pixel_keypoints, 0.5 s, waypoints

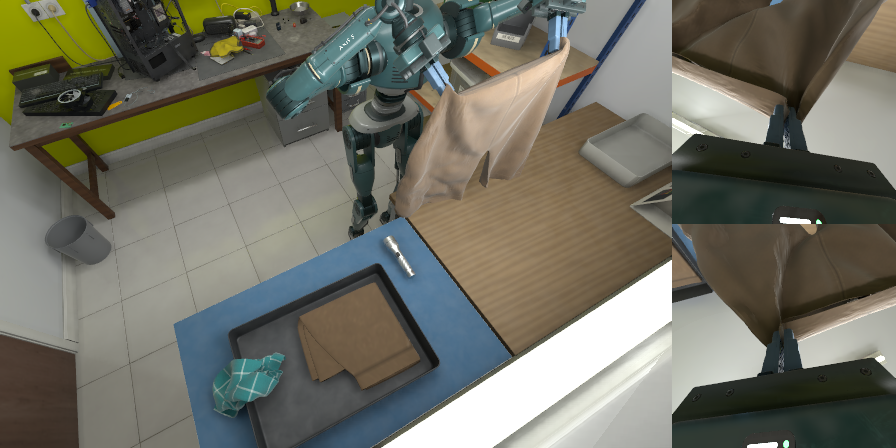R 243 -295 694, 63 73 25, 73 -67 12, 3. L 530 -426 753, 1 99 10, 97 -4 26, 4. Base. Camera 1021, -4 -54 -84

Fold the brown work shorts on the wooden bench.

R577229500605303500610296499 L721156500721234499715233501
